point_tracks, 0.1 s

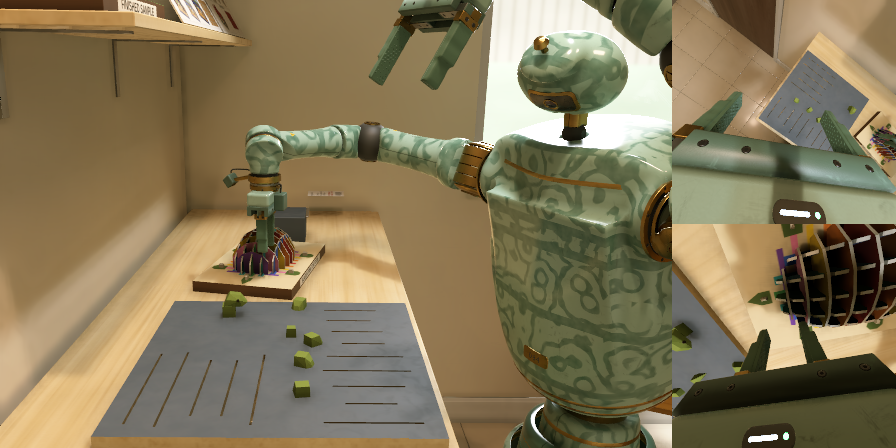R -152 42 1347, -1 97 25, 17 -25 95, 41. L 81 -176 731, -49 87 -1, -43 -24 87, 110. Base. Camera 490, 2 -97 -26
0: (263.9, 188.0, 1.316)
1: (261.0, 246.3, 1.318)
2: (268.8, 238.5, 1.375)
10: (453.9, -15.0, 0.732)
11: (377.0, 72.2, 0.788)
12: (435.4, 75.1, 0.674)
base: (0.000, 0.000, 0.000)

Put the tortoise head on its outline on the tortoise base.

0: (257.9, 191.6, 1.277)
1: (255.8, 251.7, 1.279)
2: (262.1, 243.3, 1.337)
10: (453.8, -14.9, 0.731)
11: (376.8, 72.3, 0.787)
12: (435.2, 75.3, 0.674)
